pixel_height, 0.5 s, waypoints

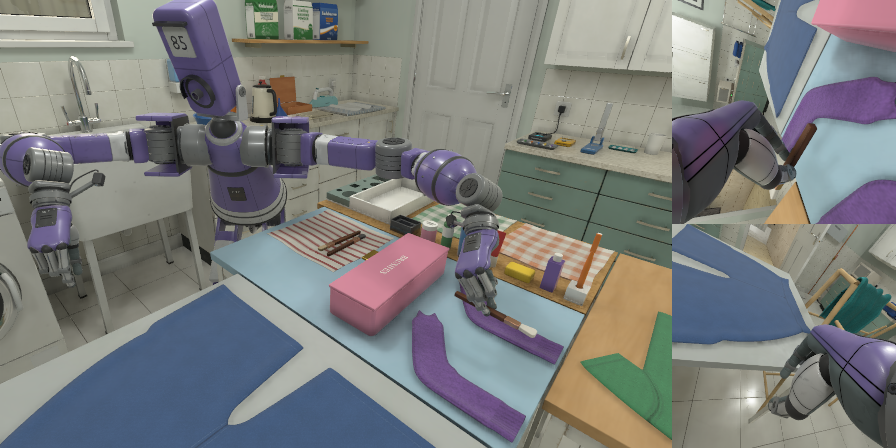R -508 440 628, 7 100 -3, 29 -5 -96, 17, tips 15 24 125, 15 69 126, 7 43 74, -10 40 66. L 296 447 567, 41 82 -41, 68 2 73, 2, tips 15 -34 124, 16 -58 126, 6 -44 66, -10 -42 59. Base. Camera 542, 1 45 89, 100 -3 0

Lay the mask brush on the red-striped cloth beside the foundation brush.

R072274102500500500499t500500500i500500500m500500500r500500500 L476293122500500500498t501494498i501506498m500500500r500500500 B500500500
